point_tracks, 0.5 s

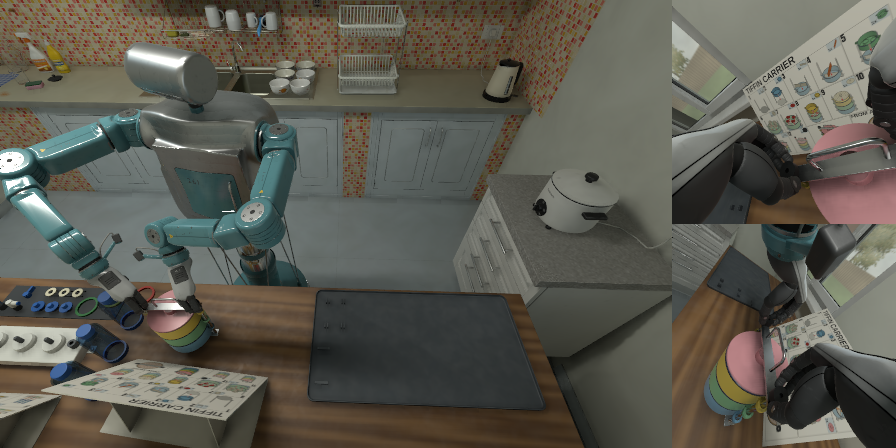R -560 224 855, 0 67 74, 79 45 -41, 20, tips 15 30 124, 21 65 125, 4 65 126. L -404 224 855, 1 67 74, -48 -65 59, 19, tips 16 -31 124, 21 -65 126, 4 -65 124. Base. Camera 991, 0 -67 -74
0: (114.8, 279.6, 0.766)
1: (134.0, 298.1, 0.863)
2: (141.4, 306.0, 0.846)
3: (0.015, 0.030, 0.124)
4: (0.021, 0.065, 0.125)
5: (0.004, 0.065, 0.126)
10: (175.7, 279.2, 0.766)
11: (191.4, 296.3, 0.866)
12: (194.1, 307.3, 0.843)
13: (0.016, -0.031, 0.124)
14: (0.021, -0.065, 0.126)
15: (0.004, -0.065, 0.124)
base: (0.000, 0.000, 0.000)

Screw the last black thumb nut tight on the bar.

0: (115.3, 279.1, 0.765)
1: (139.6, 297.6, 0.863)
2: (136.9, 305.4, 0.846)
3: (0.017, 0.043, 0.120)
4: (0.021, 0.056, 0.123)
5: (0.005, 0.060, 0.123)
10: (176.5, 278.3, 0.767)
11: (195.8, 297.0, 0.864)
12: (190.7, 304.4, 0.848)
13: (0.016, -0.043, 0.120)
14: (0.021, -0.054, 0.122)
15: (0.004, -0.061, 0.123)
